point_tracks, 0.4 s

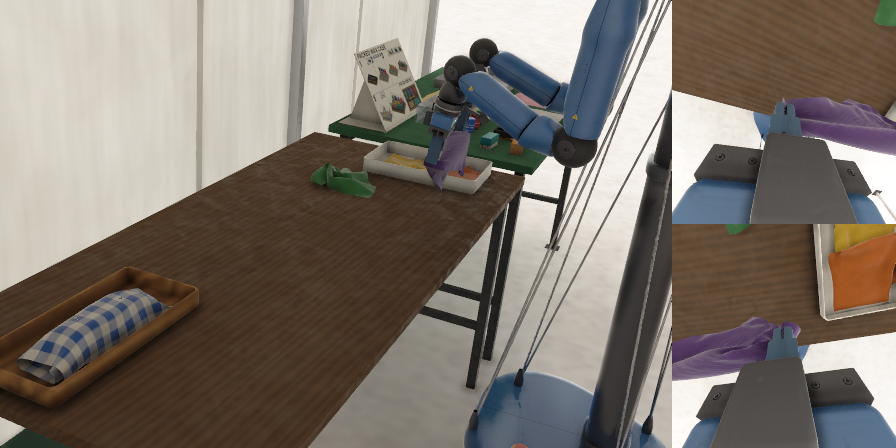R 340 -259 2217, -23 87 45, 43 -32 84, 2. L 237 -162 1967, -23 86 45, 32 -37 87, 2. Base. Camera 1632, 7 -92 -40
0: (470.8, 88.5, 2.164)
1: (456.5, 130.2, 2.208)
2: (458.9, 128.3, 2.227)
10: (445.7, 111.6, 1.914)
11: (432.5, 155.6, 1.977)
12: (430.5, 158.2, 1.958)
base: (0.000, 0.000, 0.000)

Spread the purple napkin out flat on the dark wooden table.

0: (470.8, 88.4, 2.164)
1: (456.4, 130.2, 2.207)
2: (459.0, 128.2, 2.228)
10: (443.6, 113.2, 1.899)
11: (430.4, 157.3, 1.963)
12: (428.1, 160.4, 1.941)
